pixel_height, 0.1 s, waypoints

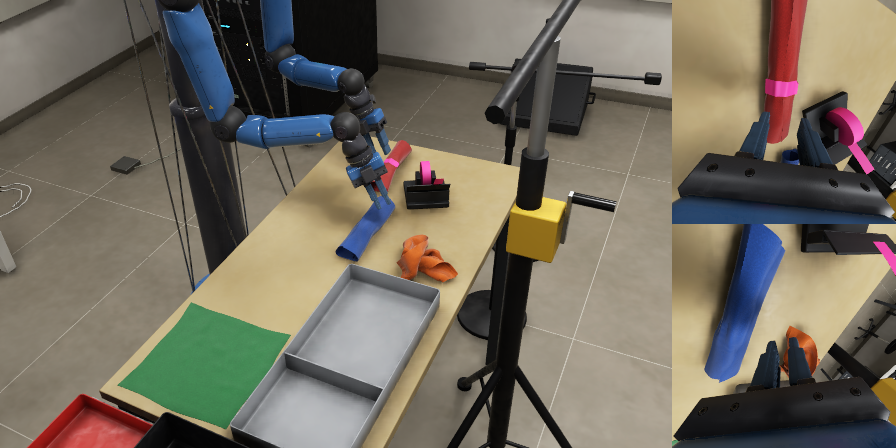R 60 1056 1483, 39 89 -22, 92 -36 18, 17. L 66 1071 1763, 33 93 -18, 82 -38 -42, 40. Base. Camera 1165, -4 60 80, 100 6 0

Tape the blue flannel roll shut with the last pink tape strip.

R385199113495485507503 L381150092496500491500
